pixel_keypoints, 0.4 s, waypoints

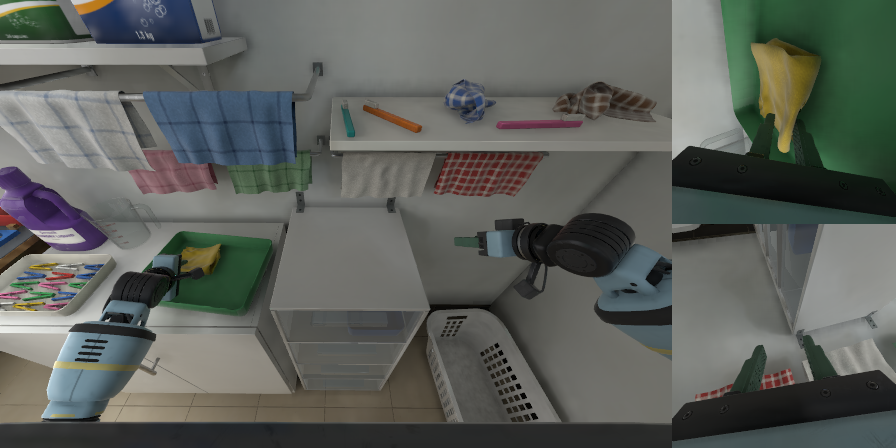R 316 40 527, -24 5 97, -97 5 -24, 50. L -465 134 677, -25 -3 97, -9 100 1, 25. Base. Head 0 43. Camera 1398, 0 -73 -68

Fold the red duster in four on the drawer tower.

R686526499 L313588433336583443338560446 B500500500
